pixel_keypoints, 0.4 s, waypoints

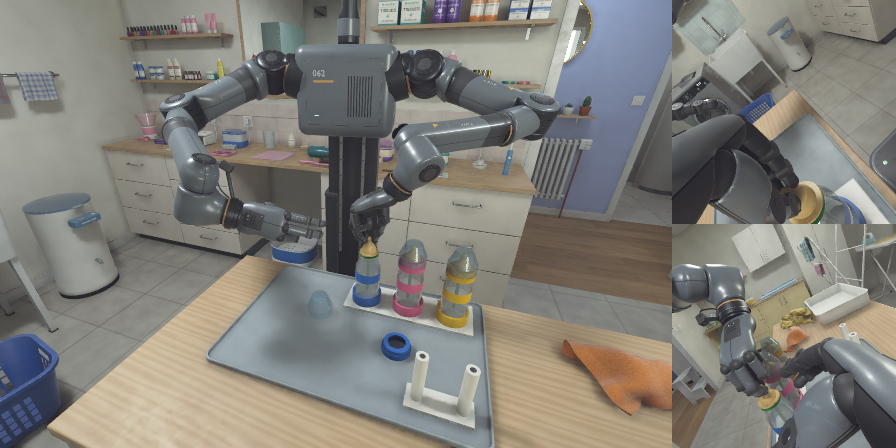R -76 -6 711, 60 10 79, 74 29 -60, 91, tips 16 -7 124, 28 100 125, 6 100 125, -13 40 66. L 79 29 756, 1 90 44, 93 15 -34, 5, tips 17 -34 123, 24 -54 125, 6 -55 125, -13 -42 58. Camera 550, 0 -90 -44

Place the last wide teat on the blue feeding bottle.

R423485500450486497482505503t500500500i500500500r500500500 L534450503535521504528519501t500499500i500500501m500501500r500500500
